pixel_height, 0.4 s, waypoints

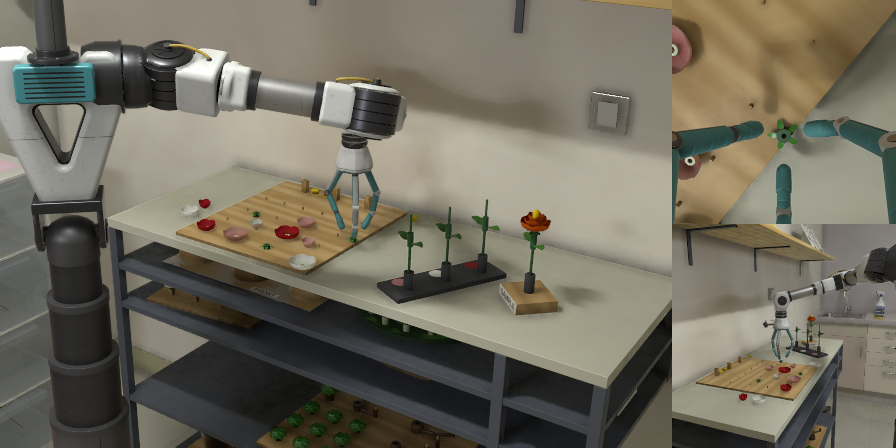R 50 882 2086, 0 100 0, 89 0 -46, 45, tips 0 -29 199, 25 14 199, -25 14 199. Base. Camera 927, 0 39 92, 100 -1 0

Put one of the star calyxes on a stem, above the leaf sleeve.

R353236021t500500500i500500500m500500500 B500500500
